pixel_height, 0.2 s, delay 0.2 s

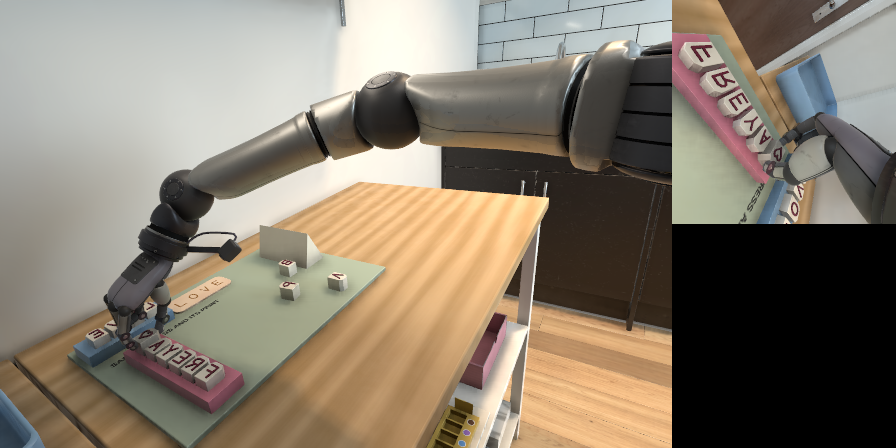R -293 306 437, -19 97 12, -55 0 -83, 15, tips 13 20 104, 13 57 105, 6 38 53, -8 36 47. Base. Camera 354, -3 36 93, 100 10 0

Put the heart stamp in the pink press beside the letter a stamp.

R146340038500500500485t501514497i502486496m500499500r500500500 B500500500
